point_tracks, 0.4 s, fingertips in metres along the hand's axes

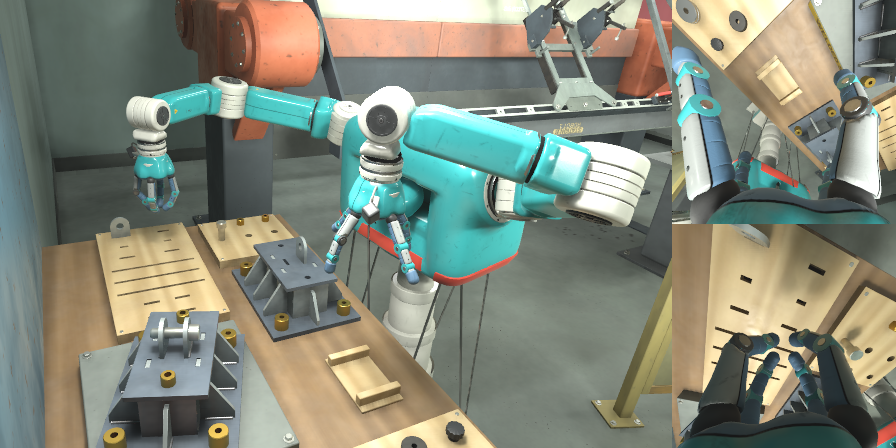R -410 -42 1210, -6 90 43, 100 2 9, 19, tips 0 -16 123, 17 0 123, 0 16 123, -16 0 123. L 51 47 791, -8 90 43, -82 18 -54, 126, tips 0 71 123, 95 0 110, 0 -72 123, -90 0 114. Base. Camera 616, 7 -90 -43
0: (151.9, 154.8, 1.158)
1: (148.0, 204.5, 1.209)
2: (165.5, 204.9, 1.212)
3 thumb: (0.000, -0.016, 0.123)
4 index: (0.017, 0.000, 0.123)
5 middle: (0.000, 0.016, 0.123)
6 ring: (-0.016, 0.000, 0.123)
10: (378.3, 179.6, 0.740)
11: (328.8, 265.2, 0.751)
12: (405.4, 244.5, 0.830)
13 thumb: (0.000, 0.071, 0.123)
14 index: (0.095, 0.000, 0.110)
15 middle: (0.000, -0.072, 0.123)
16 ring: (-0.090, 0.000, 0.114)
base: (0.000, 0.000, 0.000)

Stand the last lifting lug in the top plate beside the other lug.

0: (118.9, 153.7, 1.193)
1: (117.0, 201.0, 1.248)
2: (132.1, 203.4, 1.241)
4 index: (0.016, 0.000, 0.123)
5 middle: (0.000, 0.017, 0.123)
10: (378.3, 179.6, 0.740)
11: (328.7, 265.2, 0.752)
12: (405.4, 244.4, 0.831)
13 thumb: (0.000, 0.072, 0.123)
14 index: (0.097, 0.000, 0.108)
15 middle: (0.000, -0.072, 0.124)
16 ring: (-0.093, 0.000, 0.110)
